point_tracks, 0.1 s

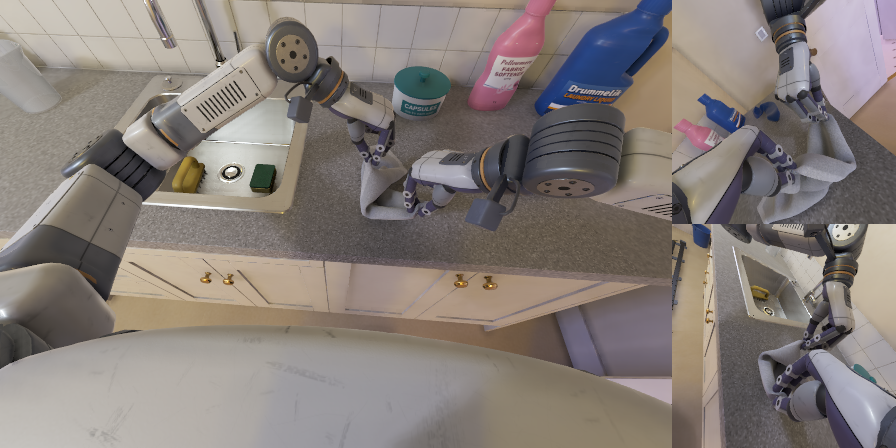R 147 -30 454, -1 50 87, -68 -64 36, 3, tips 14 37 126, 24 55 126, 7 55 127, -10 42 56, -22 41 51. L 72 -131 493, 17 52 84, -98 4 17, 0, tips 15 -38 126, 25 -51 126, 7 -52 126, -10 -43 56, -22 -42 51. Base. Head 5 59. Camera 481, 0 -51 -86
0: (443.4, 157.2, 0.350)
1: (422.9, 209.9, 0.450)
2: (412.5, 201.8, 0.458)
3: (0.014, 0.037, 0.126)
4: (0.024, 0.055, 0.126)
5: (0.007, 0.055, 0.127)
6: (-0.010, 0.042, 0.056)
7: (-0.022, 0.041, 0.051)
10: (368.8, 96.6, 0.393)
11: (367.0, 155.3, 0.495)
12: (377.5, 154.5, 0.491)
13: (0.015, -0.038, 0.126)
14: (0.025, -0.051, 0.126)
15: (0.007, -0.052, 0.126)
16: (-0.010, -0.043, 0.056)
17: (-0.022, -0.042, 0.051)
base: (0.000, 0.000, 0.000)
head: (0.079, 1.036)

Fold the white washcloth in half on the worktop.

0: (462.8, 140.9, 0.325)
1: (435.5, 199.5, 0.426)
2: (426.0, 192.1, 0.433)
3: (0.016, 0.057, 0.119)
4: (0.022, 0.048, 0.123)
5: (0.006, 0.044, 0.122)
6: (-0.010, 0.043, 0.056)
7: (-0.021, 0.041, 0.051)
10: (367.5, 84.8, 0.361)
11: (365.4, 149.4, 0.464)
12: (376.3, 147.2, 0.463)
13: (0.017, -0.058, 0.118)
14: (0.021, -0.040, 0.122)
15: (0.005, -0.043, 0.121)
17: (-0.021, -0.042, 0.051)
